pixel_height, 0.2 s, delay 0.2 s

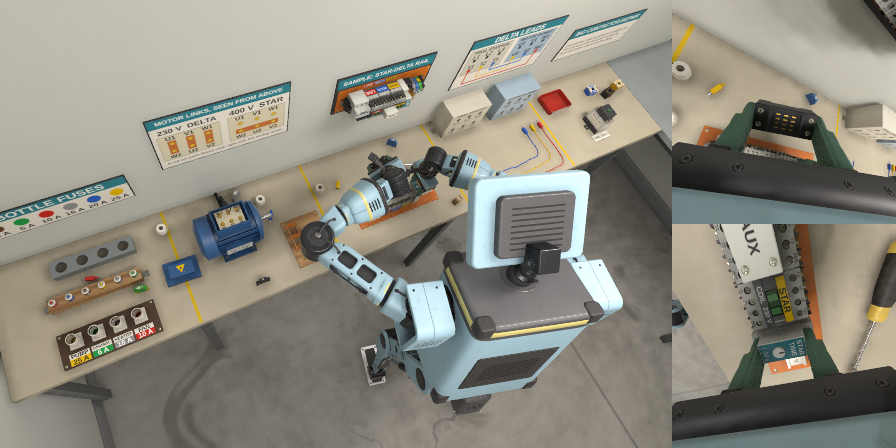R 523 1475 822, 1 100 2, -42 -2 91, 44. L 336 1306 808, -8 69 72, 81 -38 45, 63. Base. Camera 1560, 13 91 40, 99 -14 0

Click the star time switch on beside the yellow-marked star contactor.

R414187082499499499489 L378163254500500500491 B500500500
